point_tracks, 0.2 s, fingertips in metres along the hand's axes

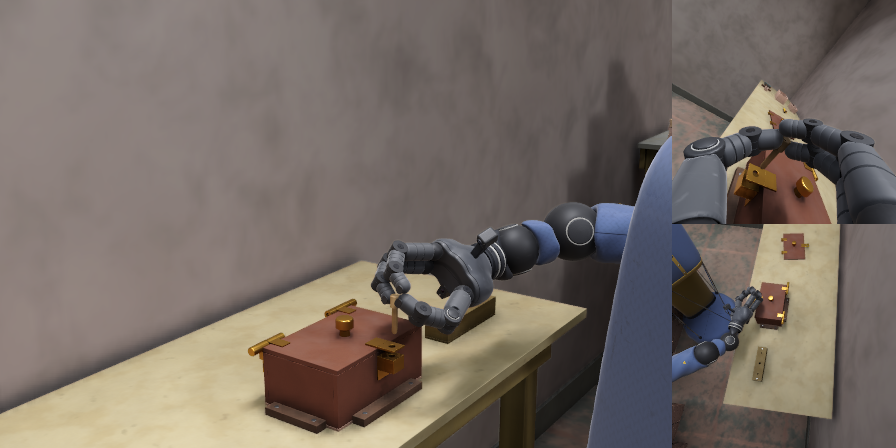R 78 98 1153, -73 22 -64, -59 -69 43, 0, tips 0 -13 158, 15 3 157, -15 12 161. Base. Camera 562, -2 -96 -26
0: (451.8, 273.2, 1.231)
1: (398.2, 302.0, 1.149)
2: (389.0, 291.1, 1.158)
3 thumb: (0.000, -0.013, 0.158)
4 index: (0.015, 0.003, 0.157)
5 middle: (-0.015, 0.012, 0.161)
base: (0.000, 0.000, 0.000)

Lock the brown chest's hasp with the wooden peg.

0: (452.0, 277.8, 1.231)
1: (398.4, 307.1, 1.150)
2: (389.1, 296.3, 1.159)
3 thumb: (0.000, -0.008, 0.156)
5 middle: (-0.015, 0.002, 0.155)
